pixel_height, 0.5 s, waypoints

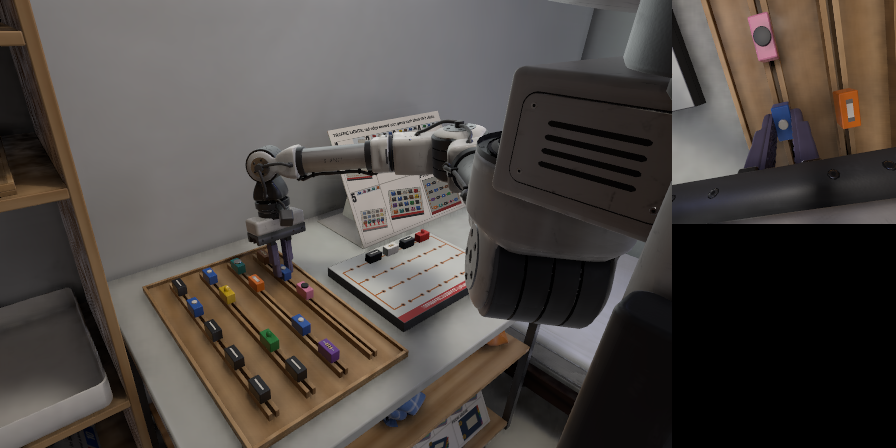R -103 484 746, 12 98 -16, -78 0 -62, 17. Base. Camera 522, 1 45 89, 100 -2 0

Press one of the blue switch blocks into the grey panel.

R286244094500520500483 B500500500
